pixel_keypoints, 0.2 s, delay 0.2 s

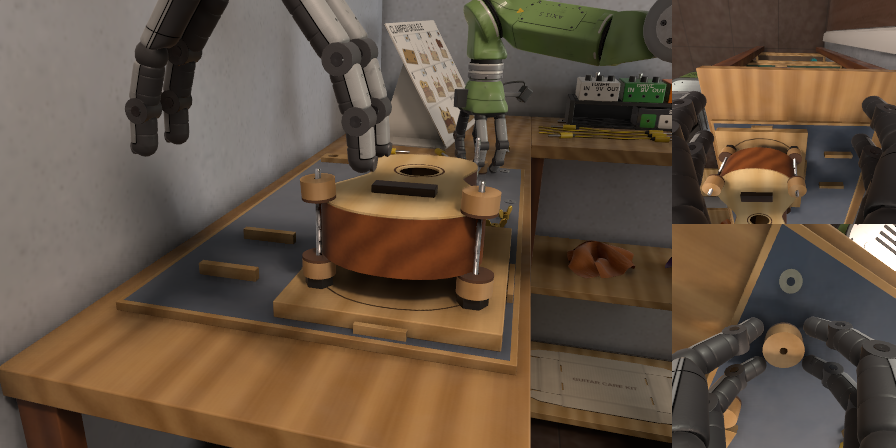R 261 -113 1077, 1 94 34, 22 33 -92, 31, tips 19 -24 147, 18 24 146, -18 24 147, -18 -24 146. L -47 -55 365, 1 94 34, -95 -10 29, 126, tips 18 71 147, 18 -71 147, -18 -71 147, -18 71 147. Base. Camera 293, 0 -94 -34

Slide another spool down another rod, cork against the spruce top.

R645309500636404493644410508t500511499i500491500m500490500r500509500 L413097501326358499532376502t500500500i500500500m500500500r500499500 B500500500
